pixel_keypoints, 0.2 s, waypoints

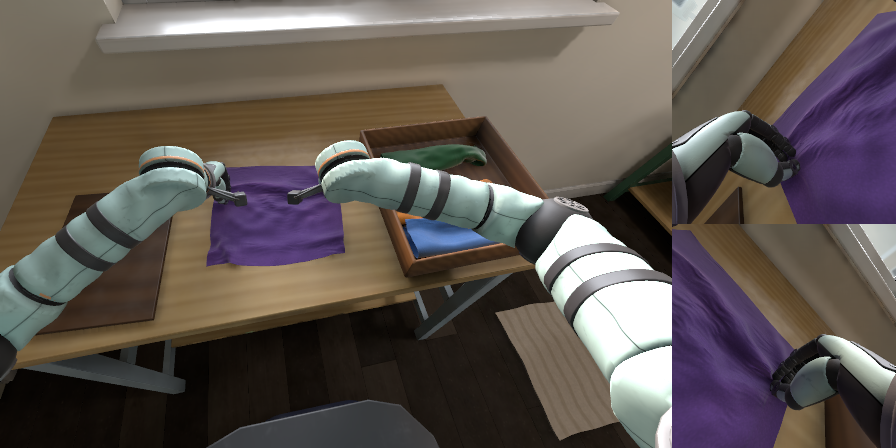R -19 -67 620, -5 50 87, -12 -86 49, 1, tips 14 35 102, 17 48 104, 3 51 104. L -223 -55 599, -5 50 86, 10 86 -49, 6, tips 13 -32 103, 18 -49 104, 3 -52 105. Base. Camera 493, 5 -55 -84

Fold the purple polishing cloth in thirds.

R492391510491457510490447505t500502499i500497499m500498500 L370398508389465509389453504t501493498i500505498m500503500 B500499500
